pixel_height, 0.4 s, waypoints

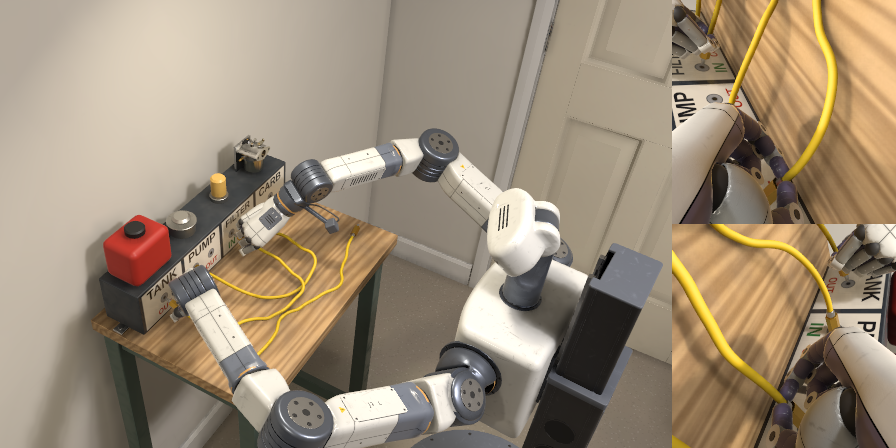R -137 1136 1231, -45 80 39, -56 8 -82, 0, tips 18 37 107, 19 54 108, 7 45 62, -10 43 56, -22 42 51. L -255 1140 1026, -59 79 15, -46 -18 -87, 0, tips 18 -35 107, 19 -52 108, 7 -45 63, -10 -43 56, -22 -42 51. Camera 1173, 3 65 76, 100 -5 0

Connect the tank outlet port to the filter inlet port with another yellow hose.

R243242038500501500501t501508496i501493497m500500500r500499500l500500500 L177308036500500500500t500492495i502507496m500500501r500500500l501501501
